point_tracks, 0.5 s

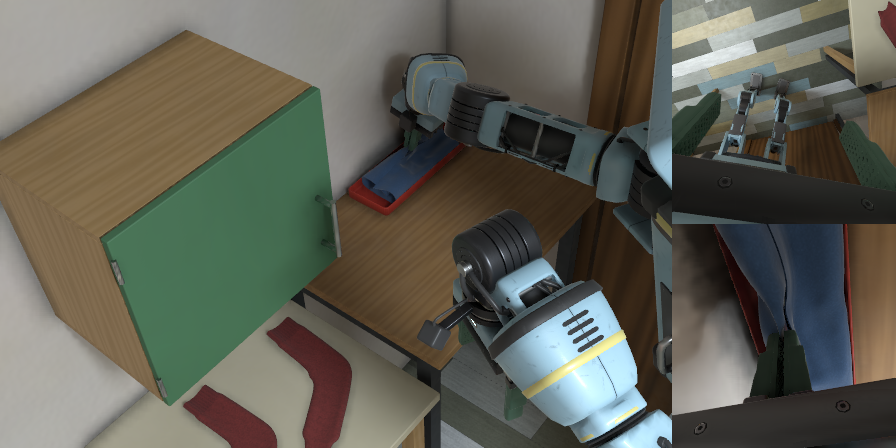R 167 -181 1900, -8 60 79, 75 56 -35, 2. L 185 177 1028, 9 72 69, -34 -63 70, 110. Base. Camera 1266, -8 -72 -69
0: (418.5, 103.8, 1.805)
1: (406.1, 139.5, 1.904)
2: (413.9, 144.8, 1.896)
10: (492.2, 305.3, 0.945)
11: (464.5, 331.0, 1.074)
12: (514.4, 412.1, 0.983)
base: (0.000, 0.000, 0.000)

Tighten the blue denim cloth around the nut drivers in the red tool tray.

0: (417.8, 97.5, 1.794)
1: (410.8, 137.4, 1.889)
2: (418.3, 141.6, 1.879)
10: (492.1, 305.4, 0.945)
11: (464.5, 331.1, 1.074)
12: (514.3, 412.1, 0.983)
